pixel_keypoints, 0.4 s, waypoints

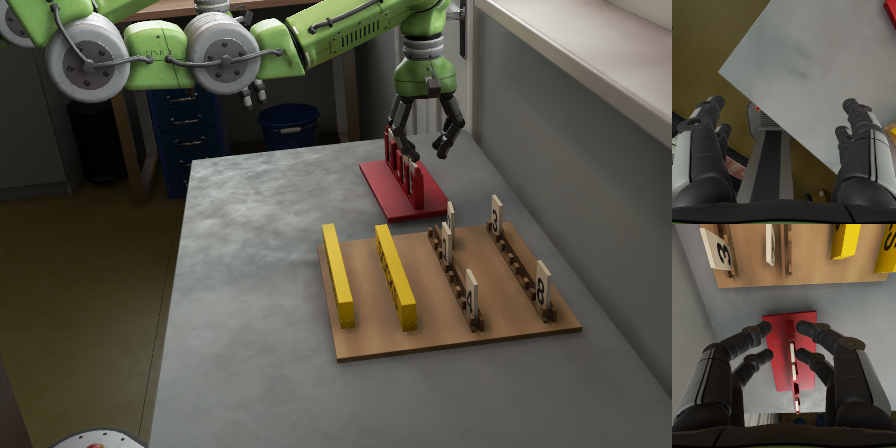R 143 -121 1190, 8 88 47, -99 11 -5, 26, tips 19 -21 147, 18 21 147, -18 21 147, -18 -21 146. L -203 -238 1373, 7 88 47, 78 24 -58, 126, tips 18 74 147, 18 -74 147, -18 -74 147, -18 74 147. Base. Camera 1389, -8 -88 -47

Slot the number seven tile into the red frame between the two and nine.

R609315432626428434592431437t500500500i500501500m500499500r500499500 L380208500418314500363297500 B500500500
